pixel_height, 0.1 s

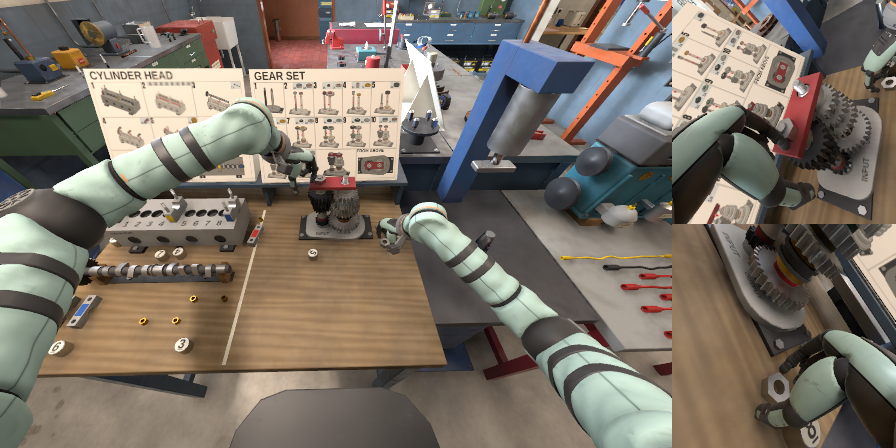R 147 537 405, 0 100 0, -43 0 90, 26, tips 13 13 104, 13 66 105, 5 36 62. L -75 350 443, 1 100 0, -63 1 -78, 28, tips 13 -9 104, 14 -63 104, 5 -36 62. Base. Head -1 41. Camera 549, 0 75 66, 100 0 0

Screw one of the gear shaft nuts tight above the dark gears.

R383241012500500500499t500500500i500500501m500500501 L306180198500500500503t500499500i497494501m500500500 B500500500
